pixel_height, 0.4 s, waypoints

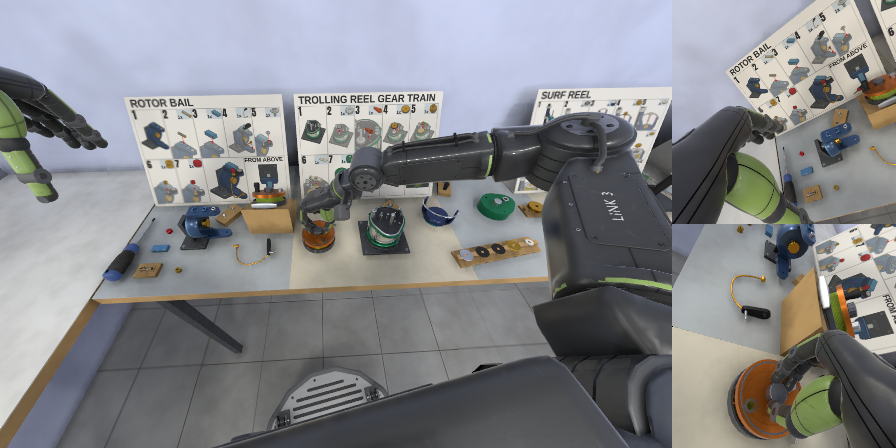R -46 447 373, -1 100 -1, -95 0 31, 15, tips 15 31 124, 24 62 125, 7 62 125, -9 41 58, -21 40 52. L -341 167 250, 0 100 0, 22 0 -98, 96, tips 15 12 123, 21 -106 124, 4 -106 125, -13 -107 122, -28 -104 102. Base. Camera 496, 0 75 66, 100 0 0

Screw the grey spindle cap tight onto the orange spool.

R317229045499568498485t502517495i498491498m499491497r499501499l500500499 L072162329500500500500 B500500500
